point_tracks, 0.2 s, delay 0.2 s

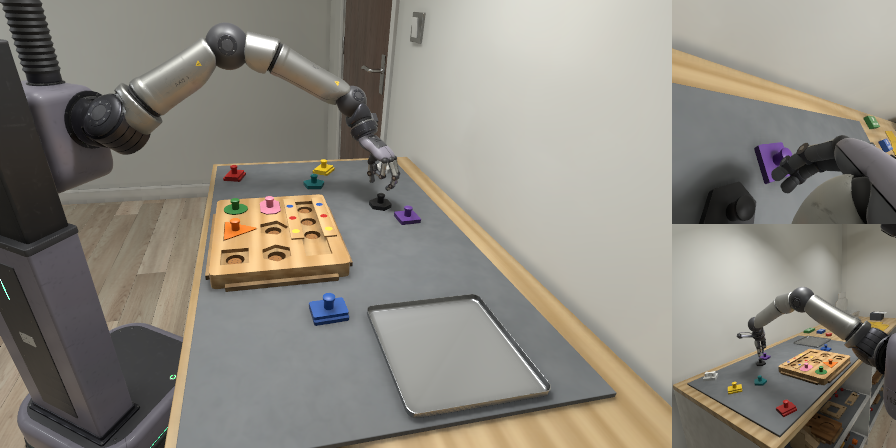R 109 -102 970, -3 87 48, 72 36 -59, 41, tips 13 13 104, 20 66 105, 5 66 105, -9 33 55. Base. Camera 1250, 3 -88 -48
0: (384.7, 132.2, 0.911)
1: (370.4, 177.2, 0.988)
2: (390.1, 184.5, 0.952)
3: (0.013, 0.013, 0.104)
4: (0.020, 0.066, 0.105)
5: (0.005, 0.066, 0.105)
6: (-0.009, 0.033, 0.055)
base: (0.000, 0.000, 0.000)

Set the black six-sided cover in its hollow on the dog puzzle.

0: (386.0, 134.4, 0.917)
1: (371.6, 179.1, 0.992)
2: (391.7, 186.3, 0.957)
5: (0.005, 0.065, 0.105)
6: (-0.009, 0.034, 0.055)
